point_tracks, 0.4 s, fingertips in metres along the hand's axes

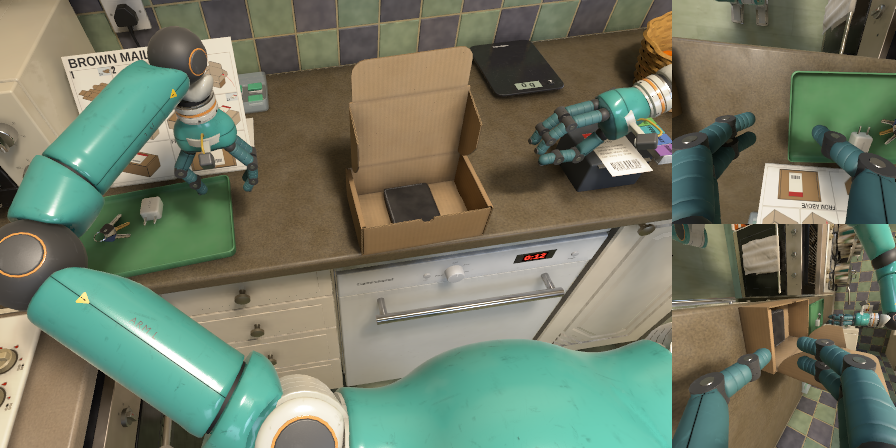R 340 -120 723, -83 44 34, -53 -45 -71, 27, tips 0 -22 145, 12 22 147, -12 22 147. L -189 -69 752, 5 62 78, -98 17 -7, 59, tips 0 39 145, 12 -38 146, -12 -38 146. Base. Camera 1617, -5 -62 -79
0: (621.8, 110.2, 0.682)
1: (547.0, 157.3, 0.740)
2: (541.3, 140.8, 0.706)
3 thumb: (0.000, -0.022, 0.145)
4 index: (0.012, 0.022, 0.147)
5 middle: (-0.012, 0.022, 0.147)
10: (202.6, 126.2, 0.658)
11: (199.5, 186.1, 0.750)
12: (246.4, 178.2, 0.755)
13 thumb: (0.000, 0.039, 0.145)
14 index: (0.012, -0.038, 0.146)
15 middle: (-0.012, -0.038, 0.146)
base: (0.000, 0.000, 0.000)

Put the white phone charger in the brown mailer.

0: (621.8, 110.2, 0.682)
1: (547.1, 157.3, 0.740)
2: (541.3, 140.7, 0.706)
3 thumb: (0.000, -0.023, 0.145)
4 index: (0.012, 0.021, 0.146)
10: (144.5, 119.3, 0.681)
11: (147.5, 178.3, 0.772)
12: (193.9, 170.7, 0.778)
